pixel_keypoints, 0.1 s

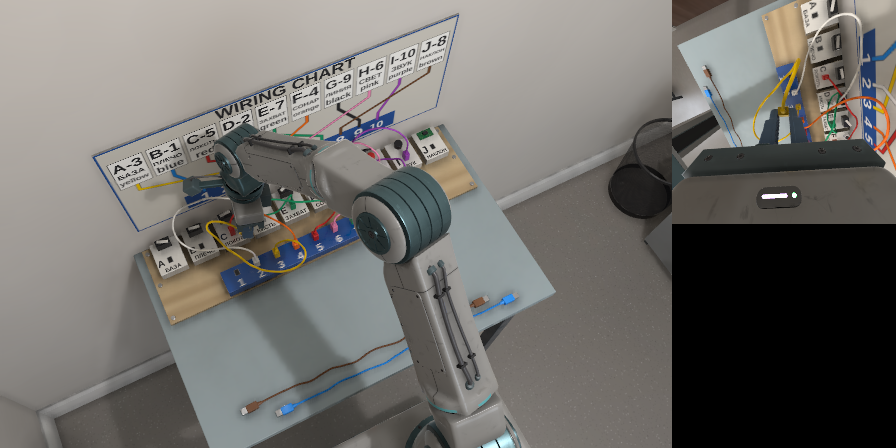R -167 6 1246, -8 55 83, -26 -82 51, 14. Base. Camera 1358, 1 -43 -90

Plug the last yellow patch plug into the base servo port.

R380445504378509504375496498 B500500500
